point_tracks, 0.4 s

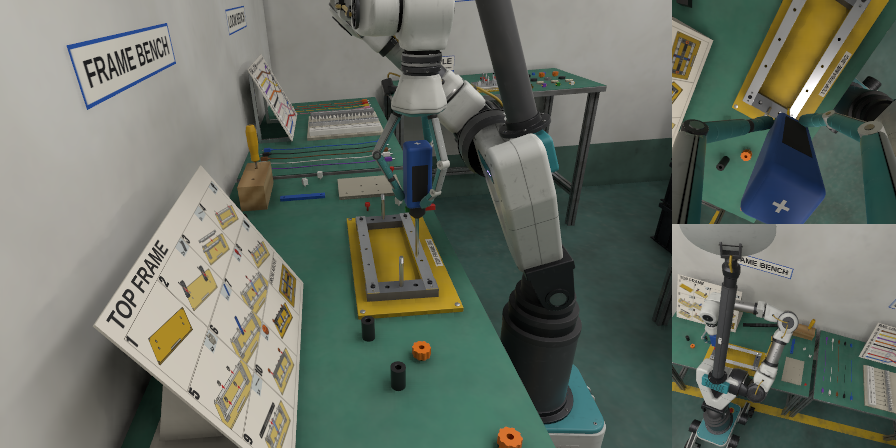R 134 -50 786, 3 89 46, 100 -4 1, 38, tips 0 -20 197, 22 15 198, -27 12 199. Base. Camera 510, -7 -89 -46
0: (416.5, 125.4, 0.730)
1: (395.7, 194.7, 0.785)
2: (429.3, 193.5, 0.786)
3: (0.000, -0.020, 0.197)
4: (0.022, 0.015, 0.198)
5: (-0.027, 0.012, 0.199)
base: (0.000, 0.000, 0.000)

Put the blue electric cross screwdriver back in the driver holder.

0: (374.6, 101.0, 0.784)
1: (361.9, 167.2, 0.840)
2: (385.4, 166.5, 0.840)
3: (-0.001, -0.018, 0.197)
4: (-0.002, 0.009, 0.191)
5: (0.003, 0.007, 0.190)
